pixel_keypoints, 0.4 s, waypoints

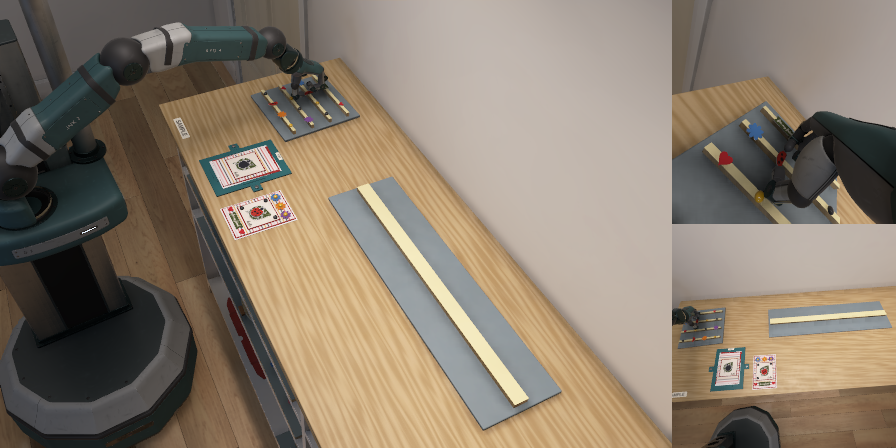R -73 -348 1762, 0 69 73, 83 -41 39, 16, tips 17 25 106, 17 69 108, 6 44 74. Base. Camera 1063, 0 -68 -73

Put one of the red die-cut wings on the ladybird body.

R471250500468310501477305499t500502500i501496500m500500500 B500500500
